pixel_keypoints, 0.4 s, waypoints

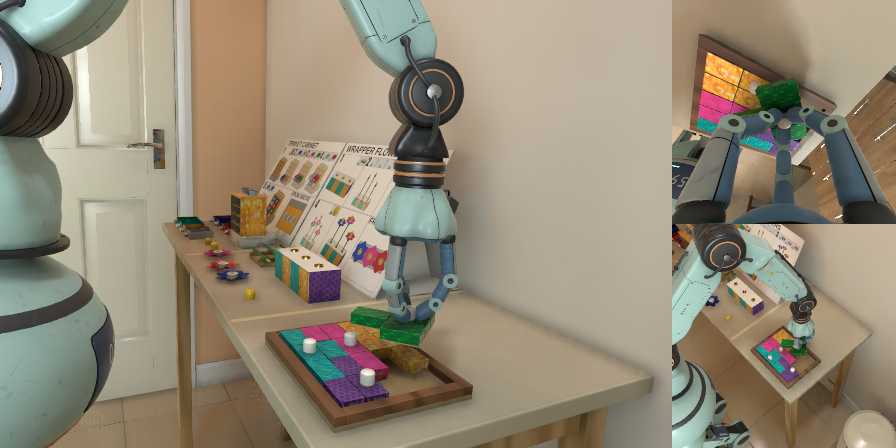R 90 102 599, -4 98 18, 39 18 -90, 9, tips 0 -11 146, 11 6 146, -12 7 146. Base. Camera 285, 4 -98 -18

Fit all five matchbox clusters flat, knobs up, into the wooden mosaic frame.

R583488422576640419576649429t500517490i477487484m523488484
